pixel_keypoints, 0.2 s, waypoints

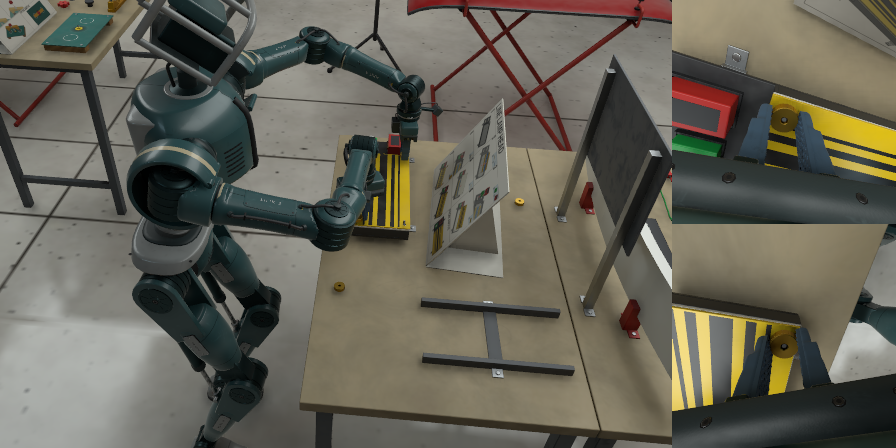R 56 -20 1585, -4 75 66, -95 18 -26, 25. L 200 -208 1805, -2 76 65, 1 65 -76, 25. Base. Camera 1092, 3 -75 -66

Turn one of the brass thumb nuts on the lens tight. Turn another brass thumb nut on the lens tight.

R524431501528486498514488502 L571340500567398502567387498 B500500500
